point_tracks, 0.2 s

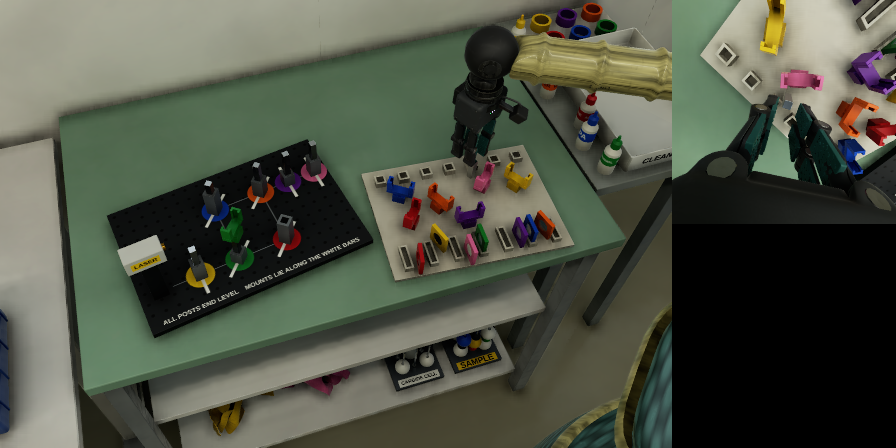R 257 -146 1292, 1 58 82, -72 57 -39, 26. Camera 1849, -1 -58 -81
0: (479.5, 101.0, 1.195)
1: (476.9, 140.3, 1.301)
2: (461.6, 152.9, 1.283)

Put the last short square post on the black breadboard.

0: (479.5, 104.3, 1.202)
1: (477.1, 143.2, 1.308)
2: (461.4, 155.5, 1.291)
